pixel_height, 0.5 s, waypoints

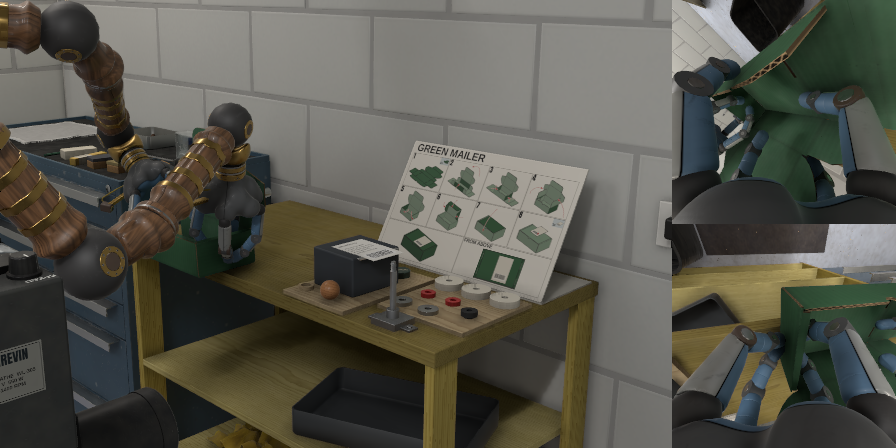R -215 534 1699, -7 96 26, 6 -25 97, 15, tips 0 -9 174, 25 2 173, 2 25 173, -10 -1 175. L -333 523 1852, 58 66 -48, -52 75 41, 73, tips 0 42 179, 93 5 180, 0 -50 179, -57 -16 181. Base. Camera 573, 0 27 96, 100 0 0

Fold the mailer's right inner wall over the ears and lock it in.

R228255035499499498485t500516489i486497492m497483490r529500478 L182229047501500500514t500514503i491500501m500500500r506499499 B500500500
